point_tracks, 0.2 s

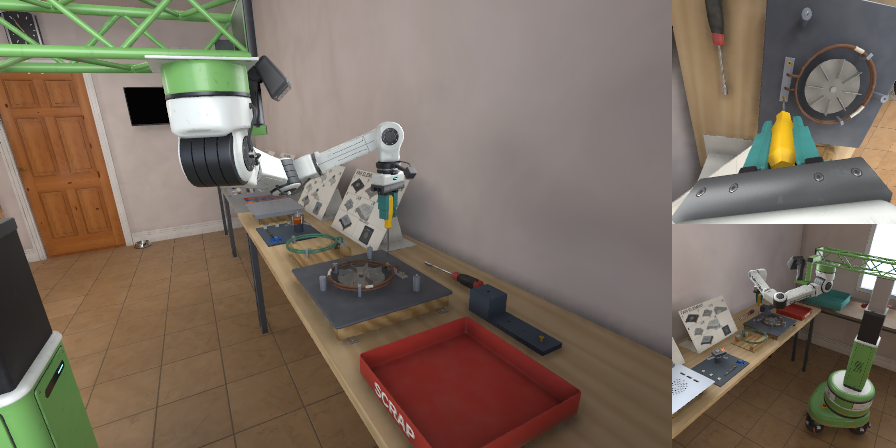R 154 -30 977, 4 95 31, -73 24 -64, 27. Base. Camera 479, -5 -96 -29
0: (387.2, 172.3, 0.940)
1: (391.7, 211.0, 0.992)
2: (381.9, 214.5, 0.962)
base: (0.000, 0.000, 0.000)

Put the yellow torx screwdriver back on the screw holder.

0: (394.8, 163.3, 0.914)
1: (396.9, 204.6, 0.956)
2: (391.7, 205.8, 0.945)
